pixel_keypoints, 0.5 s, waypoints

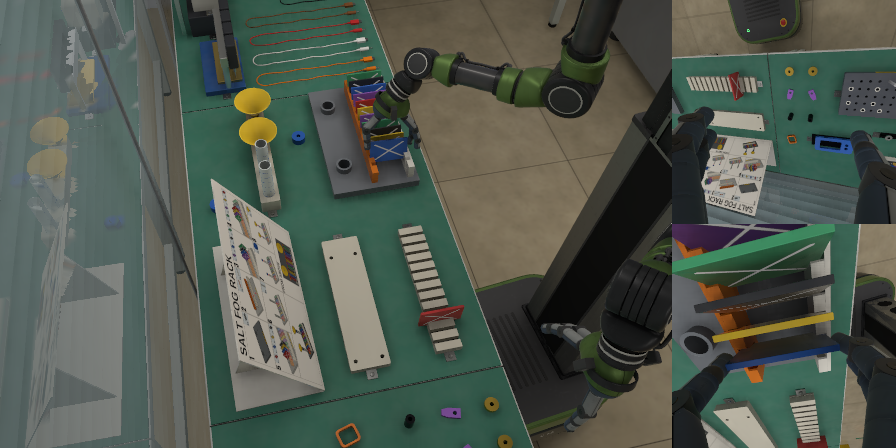R 139 -209 1589, 3 72 70, 100 -8 5, 102, tips 0 -58 145, 12 53 148, -12 69 147. L 356 236 960, -18 36 92, 5 93 -35, 126, tips 0 75 145, 12 -74 147, -12 -74 147. Base. Camera 1299, 0 -56 -83

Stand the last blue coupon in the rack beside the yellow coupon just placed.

R552324502531385503572379502t500515501i500477499m500500500 L769706500 B500500500
